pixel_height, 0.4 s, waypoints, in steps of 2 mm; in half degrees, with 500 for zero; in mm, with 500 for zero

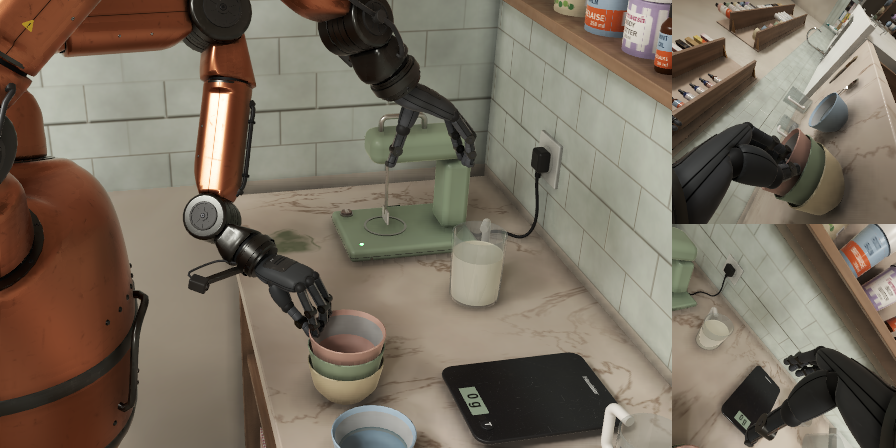R 129 481 1132, 0 100 0, 98 0 21, 81, tips 13 -10 103, 18 89 104, 3 90 105, -11 90 102. L -23 719 1081, 43 87 -25, -69 49 53, 0, tips 14 -33 104, 18 -47 106, 3 -43 105, -11 -41 102. Camera 1698, 1 46 89, 100 -1 0

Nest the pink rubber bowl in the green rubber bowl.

R427157609 L311328489500500500520t499511499i500490499m500489501r500486500
